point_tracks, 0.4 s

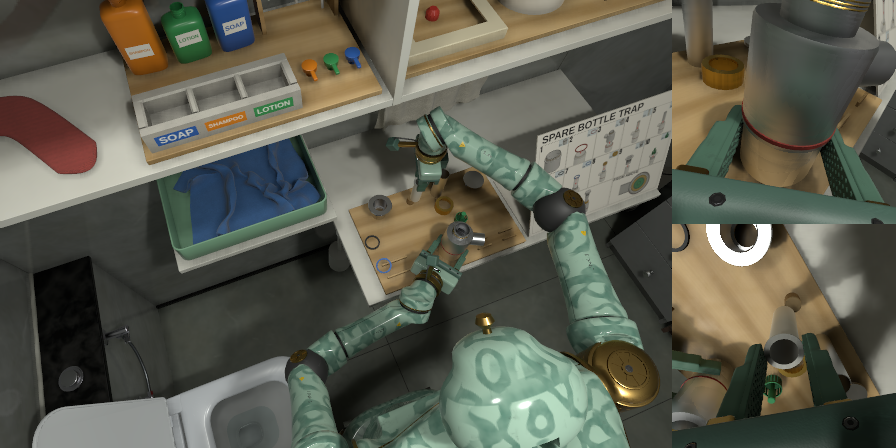R 212 -109 1100, 1 42 91, -2 -91 42, 31. L 299 59 1135, 56 -62 55, 82 52 -25, 61. Base. Camera 1898, -1 -43 -90
0: (428.2, 152.3, 0.991)
1: (420.5, 188.3, 1.089)
2: (418.6, 170.8, 1.111)
10: (430.4, 277.7, 1.069)
11: (464.7, 254.2, 1.125)
12: (437.0, 237.7, 1.145)
base: (0.000, 0.000, 0.000)

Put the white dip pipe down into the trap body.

0: (449.2, 159.1, 0.909)
1: (438.8, 196.6, 1.008)
2: (436.5, 179.8, 1.027)
10: (430.5, 277.8, 1.068)
11: (463.2, 253.3, 1.126)
12: (438.6, 238.5, 1.143)
